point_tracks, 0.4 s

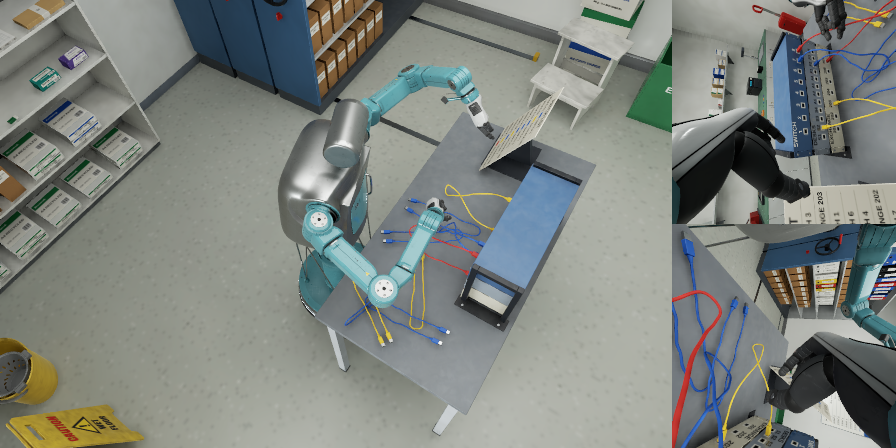R 411 -42 1759, 72 19 67, -27 -81 52, 14, tips 15 26 124, 15 68 125, 7 43 74. L 558 -351 1737, 63 31 72, -19 -83 53, 46, tips 15 -5 124, 15 -88 126, 6 -44 74. Base. Camera 2526, -9 -52 -85
0: (426.4, 204.8, 1.679)
1: (447.1, 215.5, 1.750)
2: (443.5, 208.2, 1.768)
3: (0.015, 0.026, 0.124)
4: (0.015, 0.068, 0.125)
5: (0.007, 0.043, 0.074)
10: (473.1, 111.9, 1.652)
11: (483.5, 121.1, 1.755)
12: (489.9, 134.1, 1.720)
13: (0.015, -0.005, 0.124)
14: (0.015, -0.088, 0.126)
15: (0.006, -0.044, 0.074)
base: (0.000, 0.000, 0.000)

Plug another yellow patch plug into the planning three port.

0: (422.9, 214.8, 1.662)
1: (441.2, 220.3, 1.748)
2: (435.3, 214.0, 1.764)
3: (0.016, 0.026, 0.124)
4: (0.015, 0.067, 0.125)
5: (0.007, 0.044, 0.074)
10: (473.1, 112.0, 1.652)
11: (483.5, 121.2, 1.755)
12: (489.9, 134.1, 1.720)
